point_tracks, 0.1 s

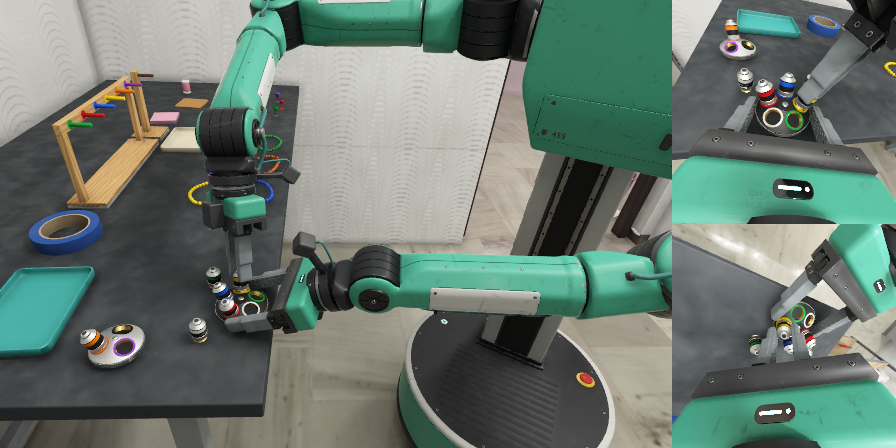R -149 73 638, 2 97 25, 61 19 -77, 21. L -137 120 627, -92 22 33, 16 -55 82, 79. Camera 471, 4 -83 -56
0: (233.0, 193.5, 0.609)
1: (233.7, 266.2, 0.654)
2: (244.8, 273.4, 0.623)
10: (316.1, 288.5, 0.587)
11: (255.5, 280.0, 0.667)
12: (233.1, 326.1, 0.586)

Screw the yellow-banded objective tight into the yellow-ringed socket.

0: (232.5, 193.7, 0.609)
1: (236.5, 266.4, 0.655)
2: (241.4, 273.8, 0.622)
10: (316.4, 288.4, 0.587)
11: (254.7, 281.7, 0.663)
12: (234.5, 323.3, 0.590)
